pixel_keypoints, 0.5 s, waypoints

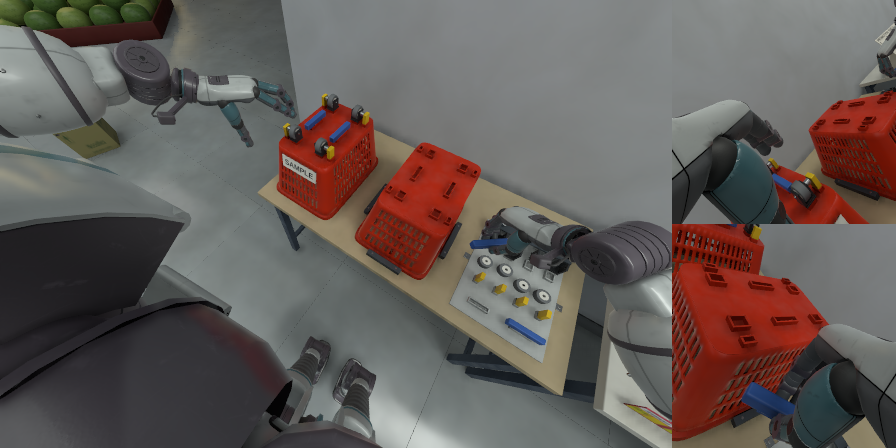R 418 49 599, -1 48 88, -4 -88 48, 14, tips 21 40 153, 28 73 155, 6 74 154. L -179 -259 595, 40 32 86, -85 49 21, 119, tips 21 14 152, 30 -130 154, 6 -130 154. Base. Camera 809, 0 -49 -87

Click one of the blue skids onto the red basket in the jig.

R651380499626436507621429493t503532487i500478491m500490496 L397297501412375501453330500m500500500 B500500500
